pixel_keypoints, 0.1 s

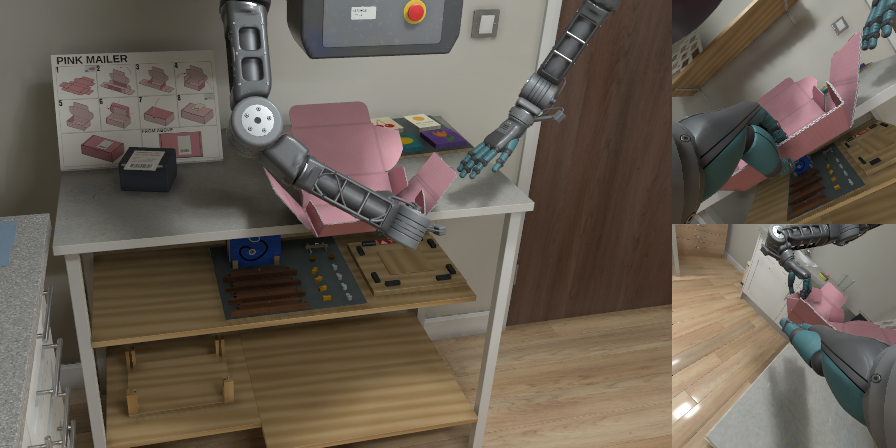R 401 -120 1867, -3 88 47, -87 21 -45, 30, tips 58 102 75, 27 142 98, 4 153 102, -18 144 97. L 94 -2 1697, -20 44 88, 21 89 -40, 14, tips 15 -29 124, 21 -57 126, 4 -59 125, -13 -60 121. Base. Camera 1732, 4 -88 -47

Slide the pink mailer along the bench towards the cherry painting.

R667358500673422504648431496t509435539i495474521m500471518r503482515 L555459500543504501539490499t500495500i500506500m500505500r500505500 B500500500
